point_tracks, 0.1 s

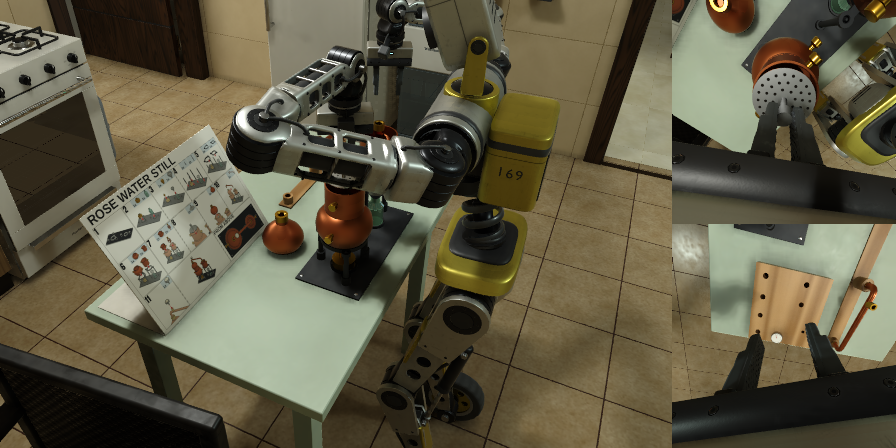R 133 -349 1496, 0 78 62, -100 -1 1, 46. L 17 -134 1206, 0 78 62, 100 -4 5, 15. Base. Camera 945, 0 -78 -62
0: (388.9, 43.4, 1.422)
1: (398.7, 88.7, 1.496)
2: (373.4, 88.5, 1.497)
10: (343.6, 106.7, 1.132)
11: (351.2, 158.6, 1.207)
12: (334.8, 159.2, 1.205)
base: (0.000, 0.000, 0.000)

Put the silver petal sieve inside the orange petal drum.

0: (389.0, 43.3, 1.421)
1: (398.8, 88.7, 1.495)
2: (373.5, 88.4, 1.496)
10: (344.9, 107.8, 1.134)
11: (350.9, 159.6, 1.209)
12: (337.9, 160.1, 1.207)
